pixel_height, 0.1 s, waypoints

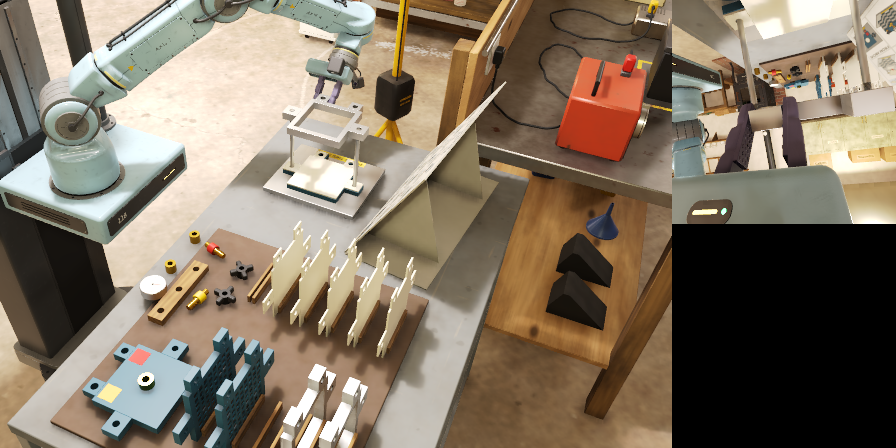R 17 782 1298, -29 69 -66, 91 -2 -41, 27. Base. Camera 962, 3 66 75, 100 -4 0

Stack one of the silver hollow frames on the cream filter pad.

R329105170499500502473 B500500500
